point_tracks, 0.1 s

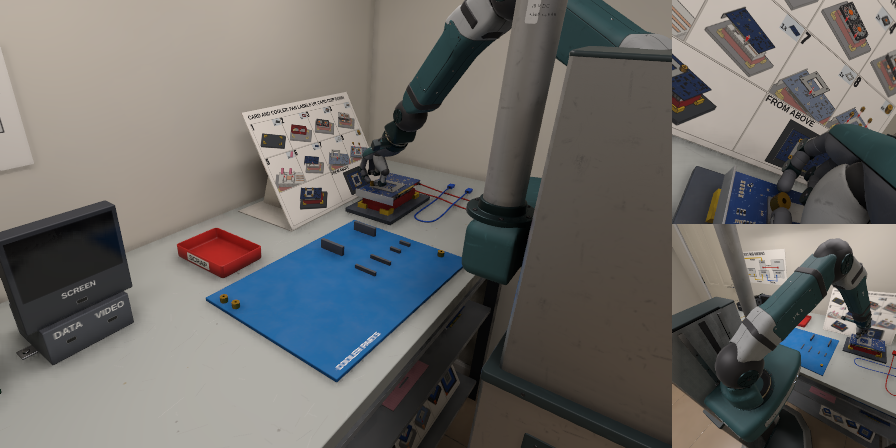R 99 -103 1179, -2 90 43, -47 -39 79, 6, tips 15 32 105, 22 62 108, 6 45 69. Base. Camera 478, 2 -90 -43
0: (374.7, 140.2, 1.128)
1: (374.9, 186.1, 1.169)
2: (369.6, 183.0, 1.189)
3: (0.015, 0.032, 0.105)
4: (0.022, 0.062, 0.108)
5: (0.006, 0.045, 0.069)
base: (0.000, 0.000, 0.000)

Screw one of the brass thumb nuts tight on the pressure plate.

0: (374.7, 140.1, 1.127)
1: (374.5, 185.7, 1.170)
2: (370.0, 183.0, 1.188)
3: (0.008, 0.034, 0.106)
4: (0.028, 0.057, 0.108)
5: (0.006, 0.045, 0.068)
